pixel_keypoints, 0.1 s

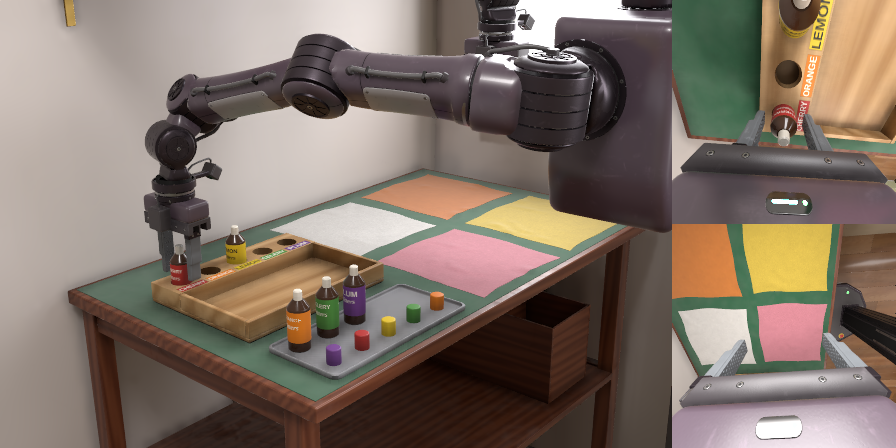R 290 -215 1627, 2 95 32, 75 20 -63, 110. L -253 72 1458, 2 95 33, 75 20 -63, 54. Base. Camera 598, -3 -94 -33

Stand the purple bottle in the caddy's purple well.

L340451498360563498330548498 B500500500
